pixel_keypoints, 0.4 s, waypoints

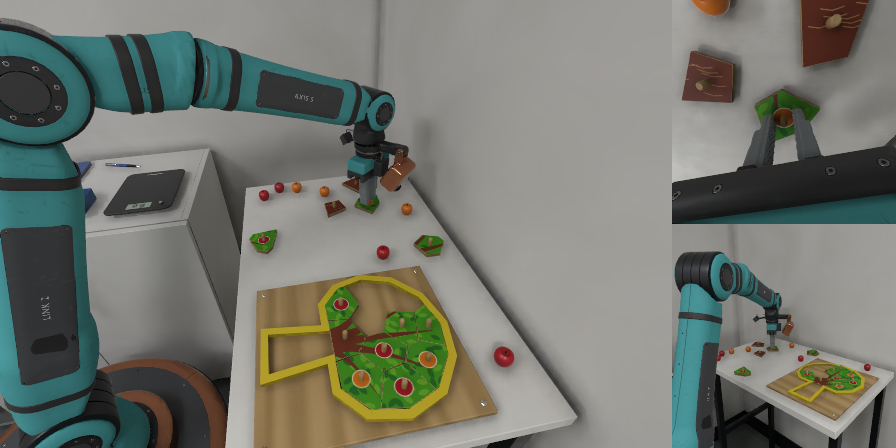R 82 -69 846, 4 79 61, 63 -49 61, 22. Base. Camera 483, -4 -80 -60

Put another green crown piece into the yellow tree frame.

R532396503528463511533458495 B500500500
